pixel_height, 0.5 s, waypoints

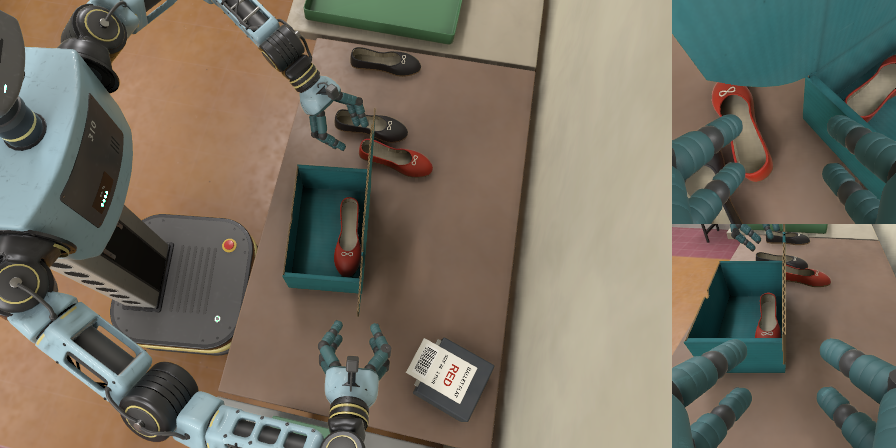R -7 936 133, 8 50 86, 100 0 -9, 46, tips 19 -31 131, 19 31 131, -19 31 131, -19 -31 131. L -20 1024 576, 56 68 -47, -69 7 -72, 53, tips 19 35 131, 19 -34 131, -19 -35 131, -19 35 131. Base. Camera 1158, -4 94 34, 100 4 0

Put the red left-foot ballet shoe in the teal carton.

R355335223500500500501t500500500i500501500m500501500r500499500 L366127103495474508501t500500500i500500501m500500500r500500500 B500500500
